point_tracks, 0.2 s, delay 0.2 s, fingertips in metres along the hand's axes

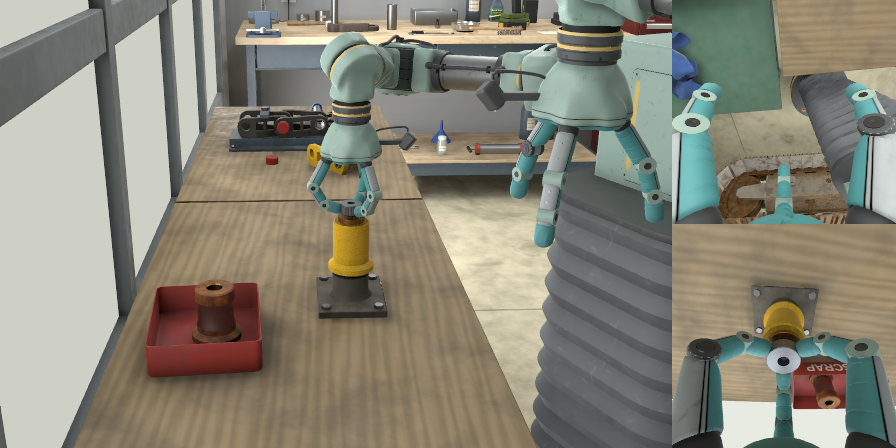R 24 -19 1337, 0 94 35, -41 31 -85, 30, tips 0 -23 132, 20 11 132, -20 11 132. L 239 -15 842, 0 94 35, -46 -31 83, 142, tips 0 82 147, 71 -41 147, -71 -41 147. Base. Camera 1448, 0 -94 -34
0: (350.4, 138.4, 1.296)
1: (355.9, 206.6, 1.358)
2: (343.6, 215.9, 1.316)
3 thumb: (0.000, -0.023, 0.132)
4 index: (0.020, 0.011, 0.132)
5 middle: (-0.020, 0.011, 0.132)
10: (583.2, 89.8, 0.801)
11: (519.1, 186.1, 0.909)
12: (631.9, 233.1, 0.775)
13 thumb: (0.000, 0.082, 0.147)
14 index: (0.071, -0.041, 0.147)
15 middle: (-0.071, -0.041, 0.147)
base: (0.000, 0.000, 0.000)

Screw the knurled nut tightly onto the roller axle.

0: (350.6, 138.9, 1.296)
1: (341.6, 206.2, 1.363)
2: (358.7, 217.2, 1.313)
3 thumb: (0.000, -0.028, 0.132)
4 index: (0.023, 0.013, 0.133)
5 middle: (-0.023, 0.013, 0.132)
10: (583.2, 89.9, 0.801)
11: (518.9, 186.1, 0.909)
12: (631.7, 233.2, 0.775)
